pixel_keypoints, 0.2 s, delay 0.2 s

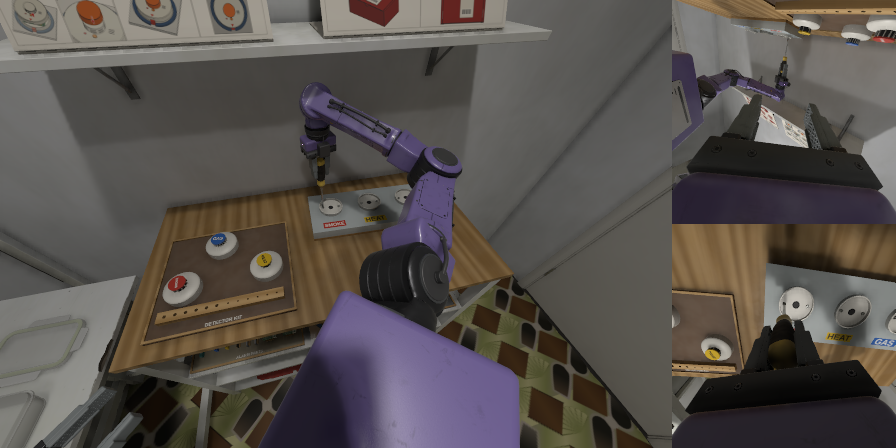R -51 -169 723, 0 66 75, 88 -36 31, 30. L -344 290 350, 46 -63 62, -89 -34 30, 60. Base. Head -62 49. Camera 648, 0 -66 -76

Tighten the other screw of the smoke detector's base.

R481370503478426501487418505 L176899499 B500500500
